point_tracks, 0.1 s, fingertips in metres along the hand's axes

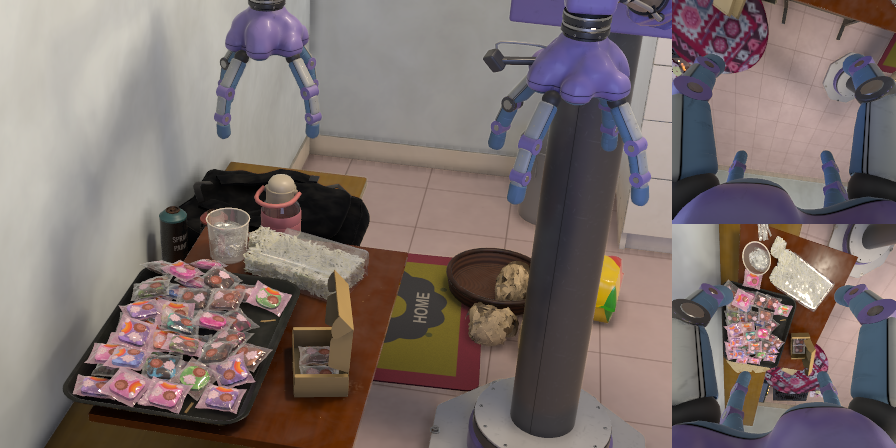R -113 -189 1832, -2 87 48, 74 34 -58, 179, tips 0 -99 179, 99 0 179, 0 99 179, -99 0 179. L 302 -78 1446, -3 87 49, -73 -36 59, 195, tips 0 110 179, 110 0 179, 0 -110 179, -110 0 179. Camera 1096, 3 -87 -49
0: (266.3, 40.8, 1.774)
1: (226.7, 93.6, 1.890)
2: (310.8, 126.5, 1.774)
3 thumb: (0.000, -0.099, 0.179)
4 index: (0.099, 0.000, 0.179)
5 middle: (0.000, 0.099, 0.179)
6 ring: (-0.099, 0.000, 0.179)
10: (577.1, 78.2, 1.387)
11: (497.8, 138.0, 1.509)
12: (637.2, 191.3, 1.383)
13 thumb: (0.000, 0.110, 0.179)
14 index: (0.110, 0.000, 0.179)
15 middle: (0.000, -0.110, 0.179)
16 ring: (-0.110, 0.000, 0.179)

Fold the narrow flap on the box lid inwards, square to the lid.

0: (259.3, 55.3, 1.781)
1: (224.7, 114.2, 1.888)
2: (308.6, 135.1, 1.783)
3 thumb: (0.000, -0.093, 0.178)
4 index: (0.090, 0.000, 0.178)
5 middle: (0.000, 0.090, 0.178)
6 ring: (-0.090, 0.000, 0.178)
10: (577.0, 78.1, 1.387)
11: (497.7, 137.9, 1.509)
12: (637.1, 191.3, 1.383)
